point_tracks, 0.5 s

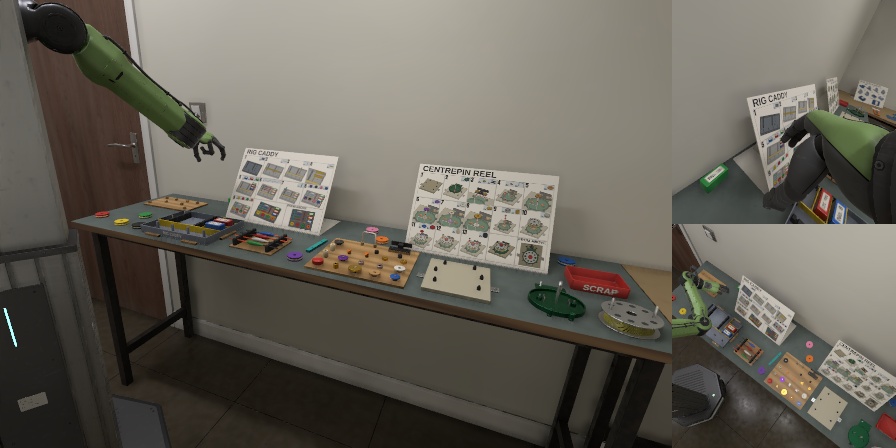R -481 -255 1372, 11 78 62, 99 -9 -6, 78, tips 15 0 124, 24 93 125, 7 93 125, -10 40 66. Base. Camera 455, 3 -95 -32
0: (198.9, 127.0, 1.298)
1: (197.3, 157.8, 1.375)
2: (222.0, 155.2, 1.369)
3: (0.015, 0.000, 0.124)
4: (0.024, 0.093, 0.125)
5: (0.007, 0.093, 0.125)
6: (-0.010, 0.040, 0.066)
base: (0.000, 0.000, 0.000)

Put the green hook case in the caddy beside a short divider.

0: (198.9, 127.0, 1.298)
1: (197.4, 157.8, 1.375)
2: (222.1, 155.2, 1.369)
5: (0.006, 0.093, 0.125)
base: (0.074, 0.000, -0.006)
